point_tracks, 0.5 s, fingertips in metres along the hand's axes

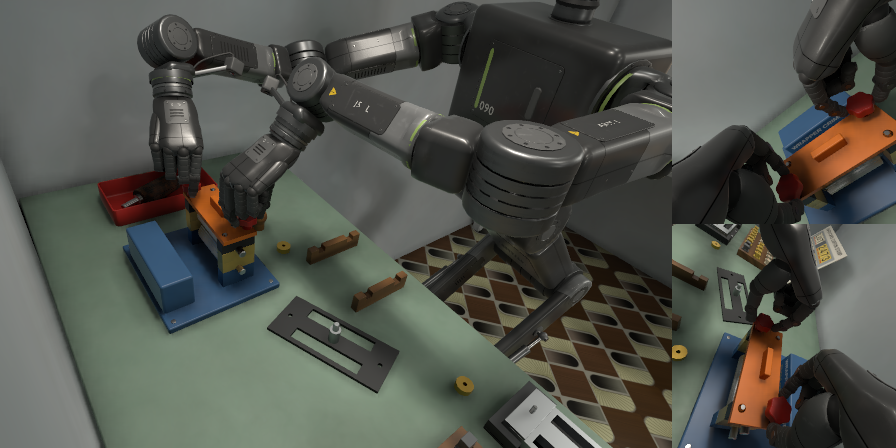R -246 -70 709, -15 78 60, 34 61 -71, 15, tips 14 26 125, 15 68 126, 6 43 74, -10 40 66, -21 39 59. L -141 -13 659, -14 79 59, 77 -28 57, 15, tips 16 -25 125, 15 -67 126, 6 -43 74, -10 -40 66, -22 -39 59. Base. Camera 544, 14 -79 -60
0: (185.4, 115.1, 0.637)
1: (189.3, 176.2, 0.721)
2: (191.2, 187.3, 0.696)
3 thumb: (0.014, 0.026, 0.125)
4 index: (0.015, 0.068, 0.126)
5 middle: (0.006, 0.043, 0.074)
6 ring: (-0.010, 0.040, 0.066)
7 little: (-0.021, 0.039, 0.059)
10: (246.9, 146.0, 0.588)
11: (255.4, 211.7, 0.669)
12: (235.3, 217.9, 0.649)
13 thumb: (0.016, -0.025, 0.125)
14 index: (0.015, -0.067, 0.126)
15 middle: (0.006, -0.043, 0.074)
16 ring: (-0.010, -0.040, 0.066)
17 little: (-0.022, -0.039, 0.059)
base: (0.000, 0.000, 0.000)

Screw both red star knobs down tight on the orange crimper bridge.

0: (186.2, 114.9, 0.638)
1: (195.6, 179.7, 0.716)
2: (185.8, 183.7, 0.702)
3 thumb: (0.017, 0.049, 0.118)
4 index: (0.018, 0.046, 0.118)
5 middle: (0.006, 0.043, 0.069)
6 ring: (-0.009, 0.040, 0.060)
7 little: (-0.021, 0.039, 0.055)
10: (247.0, 147.0, 0.588)
11: (251.7, 217.3, 0.657)
12: (240.2, 213.6, 0.661)
13 thumb: (0.017, -0.047, 0.118)
14 index: (0.019, -0.045, 0.118)
15 middle: (0.006, -0.043, 0.069)
16 ring: (-0.010, -0.040, 0.061)
17 little: (-0.020, -0.039, 0.055)
